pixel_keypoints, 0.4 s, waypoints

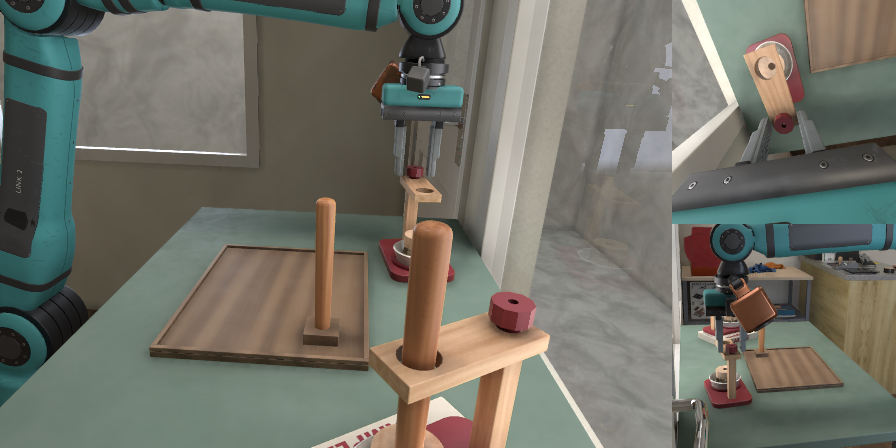R 120 -86 722, -3 94 34, -100 -4 1, 37. Camera 299, 4 -94 -34

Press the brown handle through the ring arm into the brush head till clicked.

R585260470596389472558387472
